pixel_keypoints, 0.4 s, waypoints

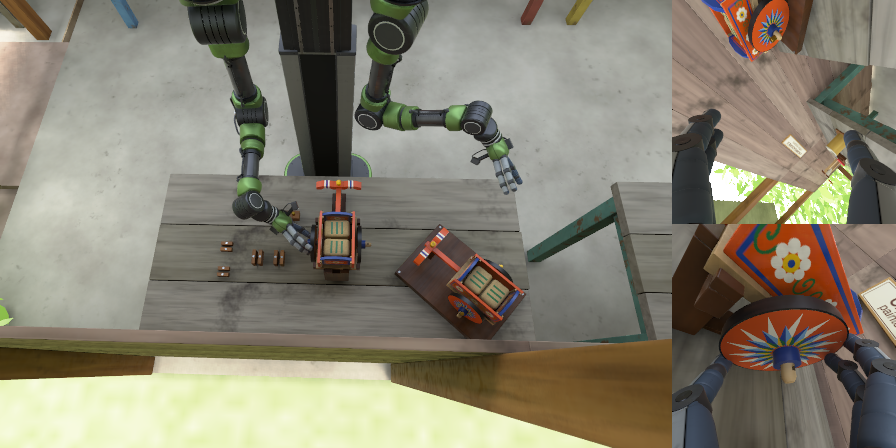R -86 63 1266, 79 61 7, -9 23 -97, 109, tips 0 -65 146, 12 69 146, -12 53 149. L 540 -121 1170, 42 91 -1, 56 -25 79, 126, tips 0 75 146, 12 -74 146, -12 -74 146. Base. Camera 1302, -2 -35 -94

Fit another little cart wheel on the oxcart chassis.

R446494500477521494472535506t500514503i500477504m500501500 L659386500t500501500i500500500m500501500 B500500500
